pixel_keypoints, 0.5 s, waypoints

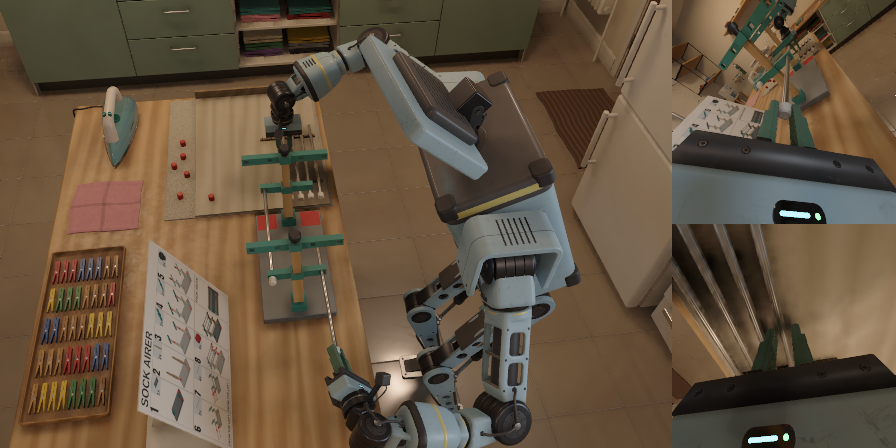R -164 -238 1994, -2 66 75, -99 10 -11, 21. L 0 284 1373, -32 -64 70, 55 47 69, 17. Base. Camera 1384, 2 -65 -76

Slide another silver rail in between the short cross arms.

R446346503454389503442391503 L509659575493605565487600574 B500500500
